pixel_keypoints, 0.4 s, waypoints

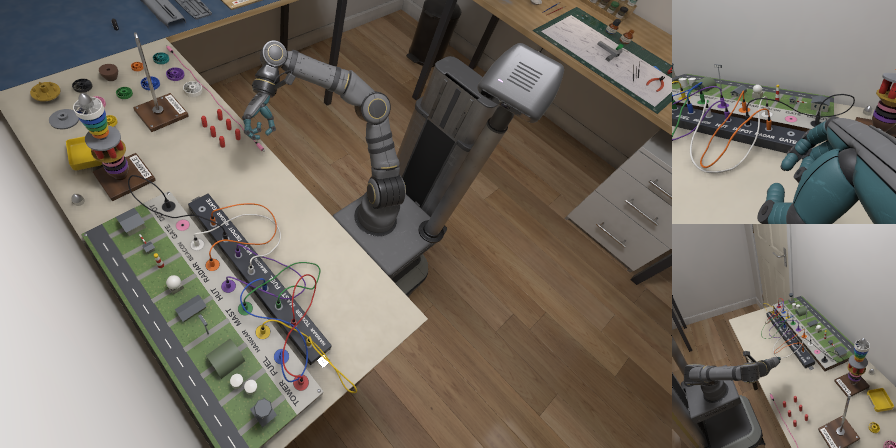R -193 -229 1122, 27 88 38, -81 42 -41, 8, tips 14 24 90, 15 54 92, 5 36 63. Base. Camera 987, 13 -53 -84

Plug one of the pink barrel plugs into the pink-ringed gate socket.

R403305625421361621415364625t500501500m500500500 B500500500
